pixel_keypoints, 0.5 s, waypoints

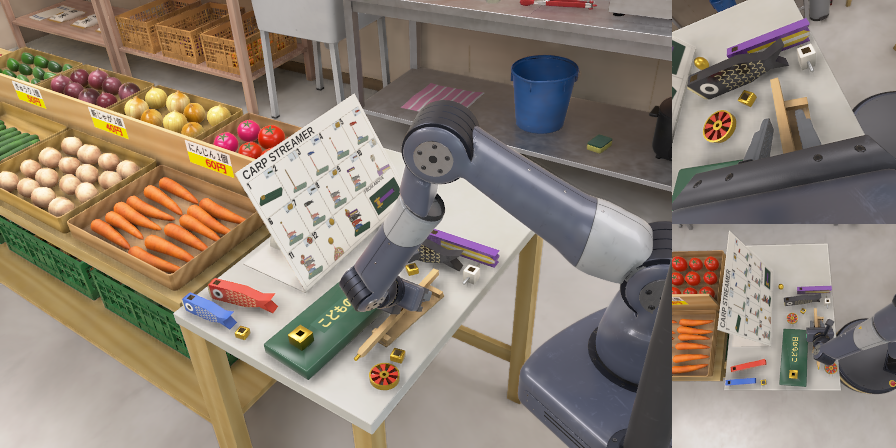R 166 139 1354, 52 12 84, 79 30 -54, 35. Base. Camera 948, -10 -80 -59

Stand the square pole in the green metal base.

R553596500575597493584602507
